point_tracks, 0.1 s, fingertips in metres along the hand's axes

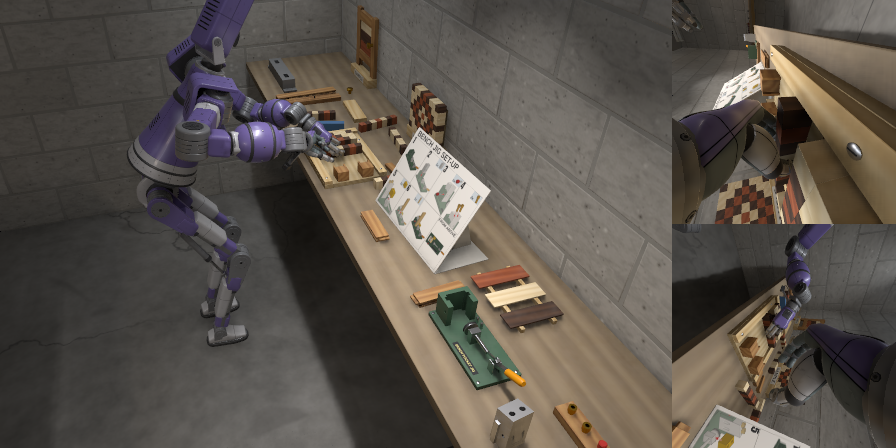R -29 -227 1895, 74 34 58, -34 -56 76, 44, tips 15 17 125, 24 76 125, 6 76 125, -10 40 66. L 12 -288 2256, 75 37 54, -30 -55 78, 25, tips 15 -25 124, 24 -65 126, 7 -65 126, -10 -43 56. Base. Camera 1966, 0 -81 -59
0: (297.9, 138.6, 1.825)
1: (329.4, 158.6, 1.870)
2: (323.2, 149.6, 1.919)
3 thumb: (0.015, 0.017, 0.125)
4 index: (0.024, 0.076, 0.125)
5 middle: (0.006, 0.076, 0.125)
6 ring: (-0.010, 0.040, 0.066)
10: (314.4, 135.9, 2.190)
11: (336.3, 147.0, 2.273)
12: (339.8, 152.2, 2.238)
13 thumb: (0.015, -0.025, 0.124)
14 index: (0.024, -0.065, 0.126)
15 middle: (0.007, -0.065, 0.126)
16 ring: (-0.010, -0.043, 0.056)
base: (0.000, 0.000, 0.000)

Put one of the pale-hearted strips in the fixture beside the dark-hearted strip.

0: (298.0, 138.5, 1.825)
1: (329.5, 158.6, 1.870)
2: (323.2, 149.5, 1.919)
4 index: (0.024, 0.075, 0.125)
6 ring: (-0.010, 0.040, 0.065)
10: (315.1, 135.3, 2.182)
11: (336.2, 144.4, 2.272)
12: (340.3, 151.5, 2.235)
13 thumb: (0.015, -0.019, 0.124)
14 index: (0.024, -0.071, 0.126)
15 middle: (0.007, -0.071, 0.126)
16 ring: (-0.010, -0.043, 0.058)
